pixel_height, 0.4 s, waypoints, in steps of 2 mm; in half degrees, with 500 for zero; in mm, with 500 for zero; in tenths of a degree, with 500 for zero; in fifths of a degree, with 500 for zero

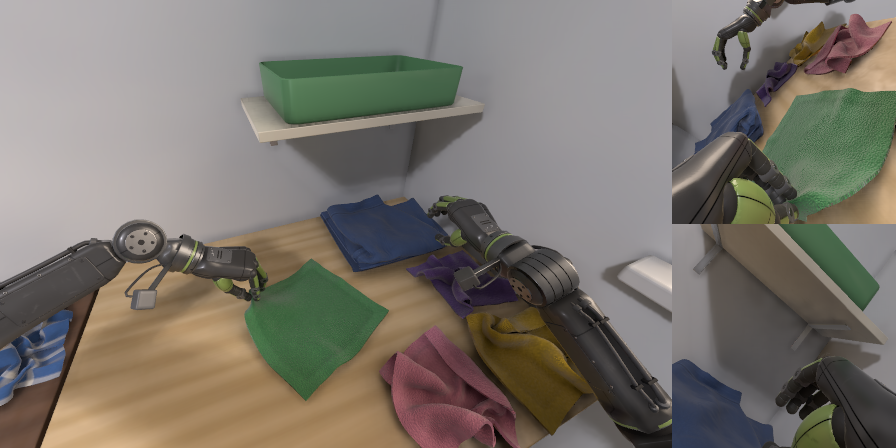R 222 357 450, -20 70 69, -21 -71 67, 36, tips 15 21 124, 21 72 125, 4 73 125, -12 73 122, -28 75 109. L -171 447 332, 17 98 8, -96 18 -22, 1, tips 12 -36 125, 18 -53 126, 3 -52 126, -13 -47 122, -27 -49 109. Base. Head 0 38. Camera 1292, 0 62 79, 100 0 0

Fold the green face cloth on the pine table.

R436224468500500500499t500499500i500500500m500500500r500500500l500500500 L259287423500502500499t507467485i501519492m502511494r500499500l500499500 B486503508
